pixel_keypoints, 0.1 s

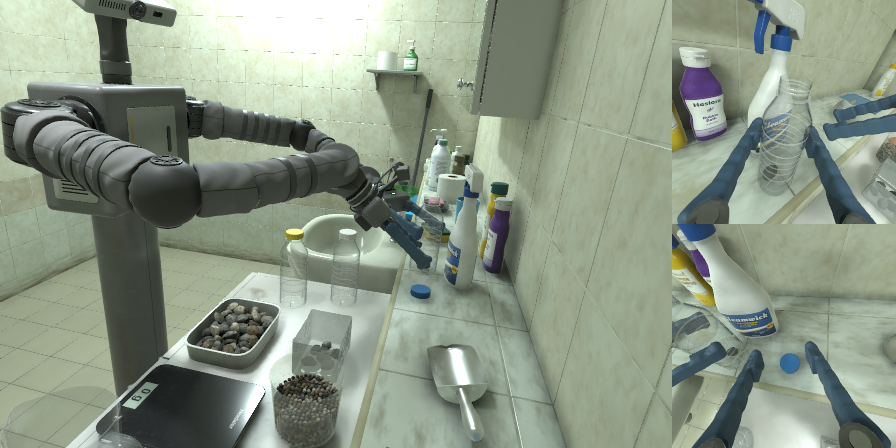R 172 60 885, 68 67 28, 6 33 -94, 64. L 220 12 1003, 56 50 -66, -81 14 -57, 61. Camera 430, 6 -95 -32

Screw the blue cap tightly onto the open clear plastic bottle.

R542500505574545505583570505 L558471500579510502600502498
